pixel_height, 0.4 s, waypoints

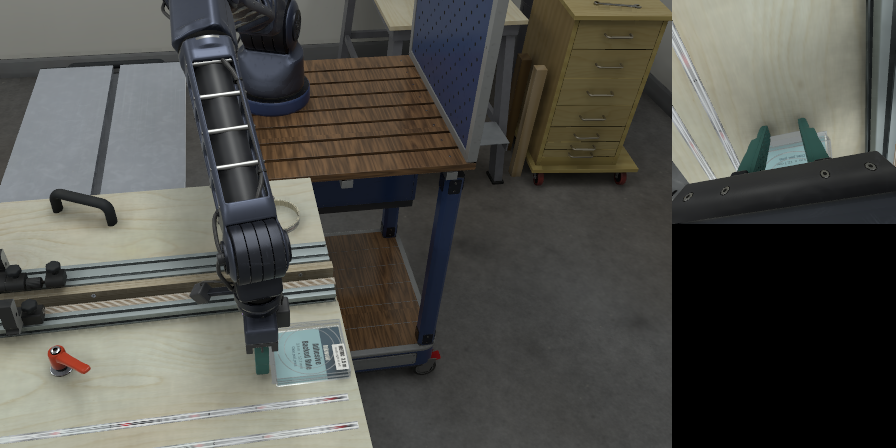R -95 854 672, -1 100 0, -16 0 99, 39. Camera 888, 2 65 76, 100 -3 0

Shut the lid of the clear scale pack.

R260355032500500498498
